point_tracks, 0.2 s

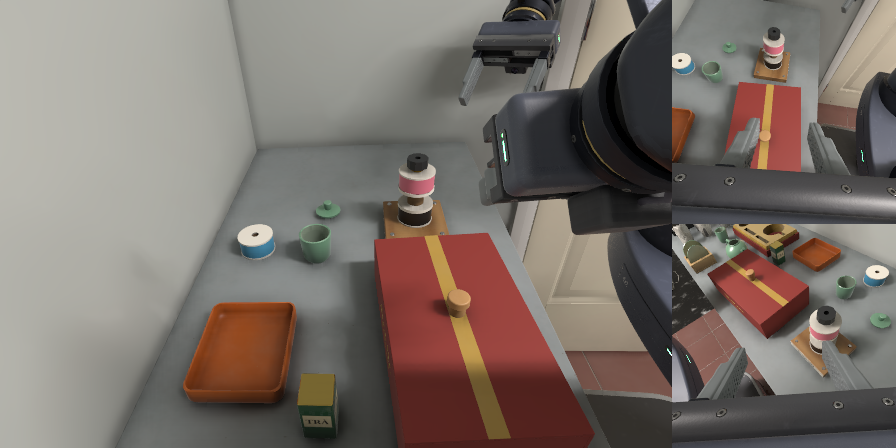R 234 -186 604, -41 90 -17, -78 -25 57, 78. L 148 -28 309, 6 14 99, 100 -8 -5, 50. Base. Camera 415, -6 -81 -58
0: (520.3, 30.5, 0.624)
1: (528.0, 99.5, 0.576)
2: (461.4, 94.6, 0.632)
10: (636.9, 127.0, 0.190)
11: (578.1, 181.7, 0.307)
12: (483.7, 189.1, 0.310)
base: (0.000, 0.000, 0.000)

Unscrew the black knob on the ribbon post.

0: (519.1, 37.9, 0.642)
1: (513.2, 108.0, 0.604)
2: (455.4, 98.0, 0.667)
10: (564.4, 86.0, 0.236)
11: (545.2, 166.5, 0.348)
12: (461.0, 167.3, 0.355)
